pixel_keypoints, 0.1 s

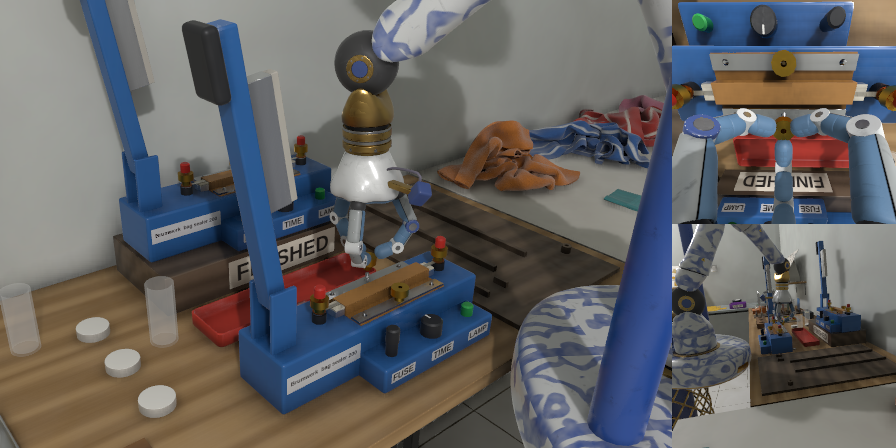R 41 45 885, 2 92 40, -98 9 -16, 17, tips 0 -17 132, 15 7 132, -14 7 132. Base. Camera 528, 3 -90 -43

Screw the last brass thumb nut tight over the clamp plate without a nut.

R524424509538553501522557505t500503498i494496496m506498496 B500500500
